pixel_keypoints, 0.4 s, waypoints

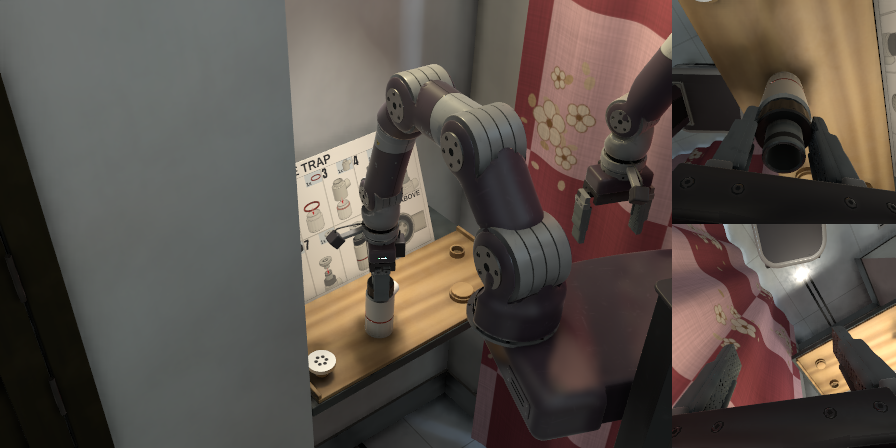R 463 8 1371, 3 79 61, -98 15 -15, 94. L 86 118 1574, 3 79 61, -5 -61 79, 51. Base. Camera 1182, -2 -79 -61

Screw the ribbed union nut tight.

R781418500 L544518501551577495535602507 B500500500
